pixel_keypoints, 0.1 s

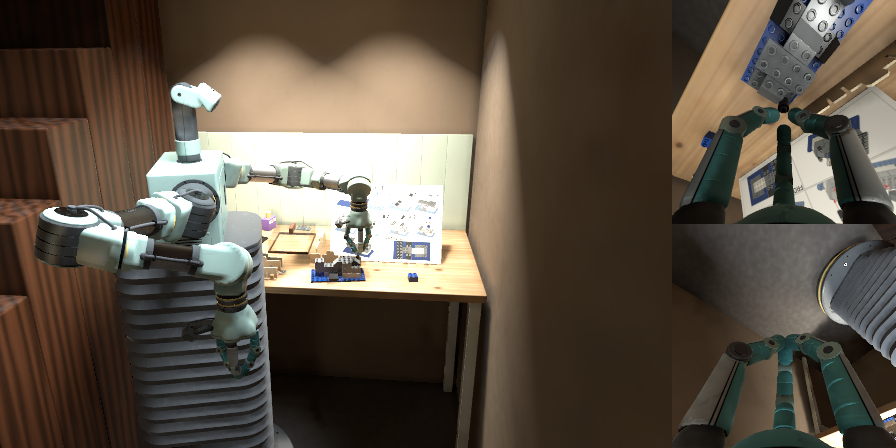R -198 299 1055, 2 94 34, -1 -34 94, 0, tips 0 -7 146, 7 5 146, -6 5 147. L 81 89 1846, 1 94 34, -92 -13 38, 13, tips 0 14 147, 12 -8 147, -13 -8 147. Base. Camera 810, -1 -94 -34

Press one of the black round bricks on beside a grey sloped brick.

R398640500402721500404712500t500504499i495499498m504497497 L521489500517536499524537501t500495500i495503500m505503500 B500500500
